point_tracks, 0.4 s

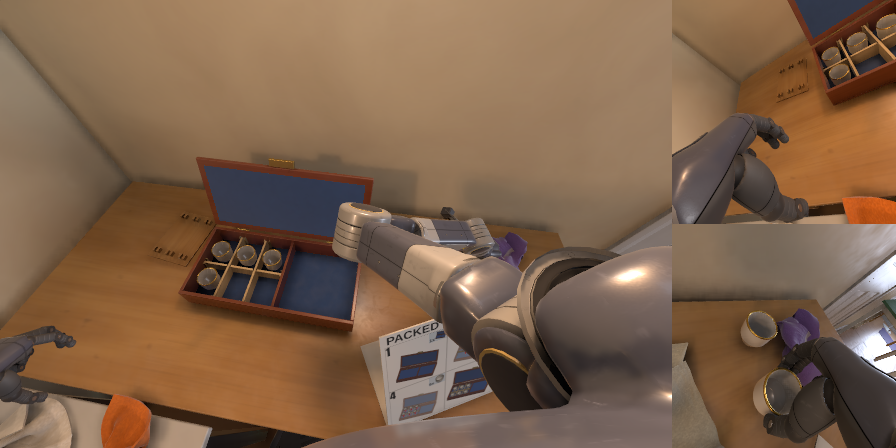R 407 101 800, 0 60 80, 89 -36 27, 49, tips 15 14 124, 24 78 125, 6 78 126, -10 41 57, -22 41 52. L -529 269 486, 0 60 80, 13 79 -59, 72, tips 15 -3 124, 24 -90 126, 7 -91 125, -10 -40 66, -21 -39 59. Base. Head -19 53. Camera 1553, 0 -60 -80
0: (486.2, 233.8, 0.704)
1: (459.2, 260.4, 0.791)
2: (476.3, 251.5, 0.809)
3: (0.015, 0.014, 0.124)
4: (0.024, 0.078, 0.125)
5: (0.006, 0.078, 0.126)
6: (-0.010, 0.041, 0.057)
7: (-0.022, 0.041, 0.052)
10: (-19.0, 354.6, 0.390)
11: (37.1, 396.9, 0.459)
12: (63.0, 340.9, 0.514)
13: (0.015, -0.003, 0.124)
14: (0.024, -0.090, 0.126)
15: (0.007, -0.091, 0.125)
16: (-0.010, -0.040, 0.066)
17: (-0.021, -0.039, 0.059)
base: (0.000, 0.000, 0.000)
head: (-0.330, 0.927)

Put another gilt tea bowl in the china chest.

0: (485.7, 224.6, 0.668)
1: (459.8, 253.1, 0.756)
2: (473.5, 245.4, 0.772)
3: (0.015, 0.028, 0.122)
4: (0.024, 0.070, 0.124)
5: (0.006, 0.070, 0.124)
6: (-0.011, 0.042, 0.056)
7: (-0.021, 0.041, 0.051)
10: (-19.0, 354.7, 0.390)
11: (37.1, 396.9, 0.459)
12: (63.0, 341.0, 0.514)
14: (0.024, -0.089, 0.125)
15: (0.006, -0.091, 0.125)
